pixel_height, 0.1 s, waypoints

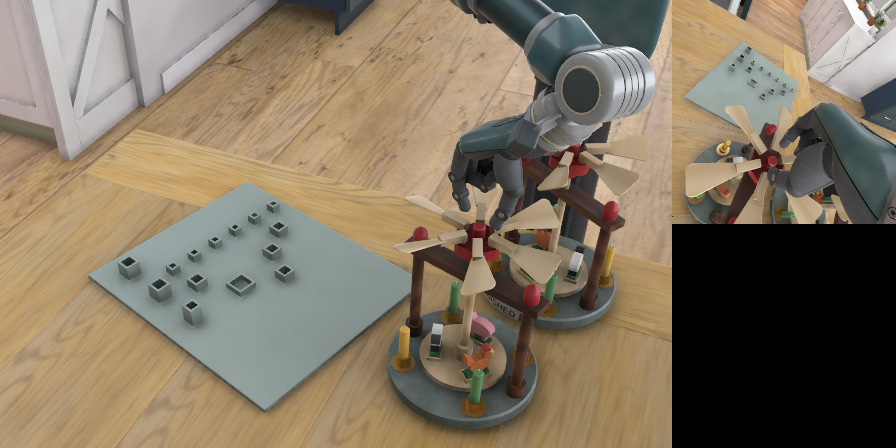R 167 593 780, -3 100 -3, -71 0 71, 17, tips 15 25 125, 15 69 125, 6 44 74, -10 40 66, -22 39 59. Base. Camera 869, 0 62 79, 100 0 0

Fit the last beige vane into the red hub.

R486159346501499500521t500484500i500516500m500500500r500499499l501500500 B500500500
